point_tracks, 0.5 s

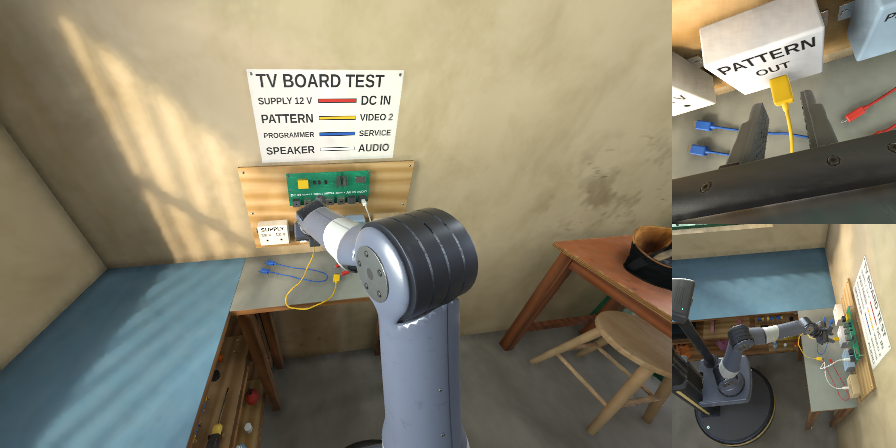R -72 46 754, -9 27 96, 99 -6 11, 33. Base. Head -8 32. Camera 1358, 0 -85 -53
0: (313.2, 227.7, 0.639)
1: (305.5, 237.3, 0.751)
2: (321.4, 236.1, 0.756)
base: (0.000, 0.000, 0.000)
head: (-0.138, 0.558)

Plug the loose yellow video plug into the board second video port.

0: (328.8, 249.2, 0.582)
1: (318.6, 255.0, 0.697)
2: (338.4, 254.4, 0.699)
